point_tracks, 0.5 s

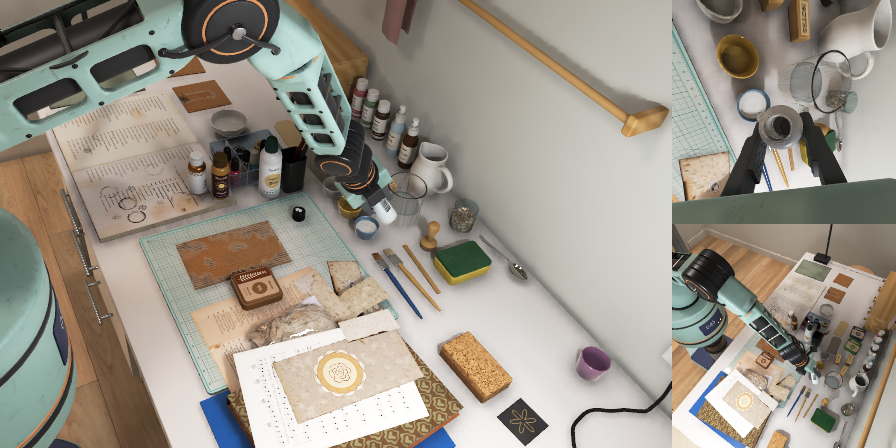R 83 -36 1189, 33 37 87, 79 -61 -4, 34. Camera 883, 12 -70 -70
0: (359.8, 176.8, 1.085)
1: (367.4, 212.9, 1.190)
2: (389.6, 195.6, 1.188)

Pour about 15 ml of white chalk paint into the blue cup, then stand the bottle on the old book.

0: (302.0, 172.5, 1.036)
1: (305.5, 207.1, 1.145)
2: (327.8, 198.5, 1.143)
